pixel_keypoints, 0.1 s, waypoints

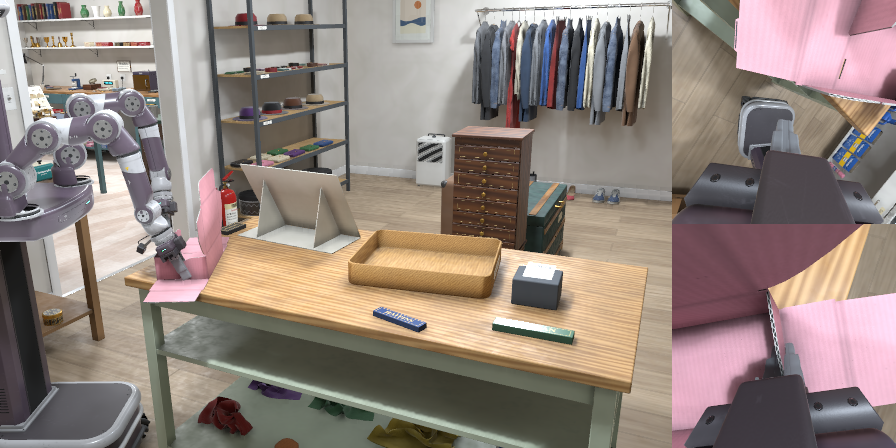R -460 155 1955, 45 85 26, 0 29 -96, 6. L -609 38 2288, 13 98 -13, -2 -13 -99, 0. Base. Camera 1514, -2 -96 -30

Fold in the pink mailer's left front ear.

R330526501351574498351577503 L327467500328515497331516502 B500500500
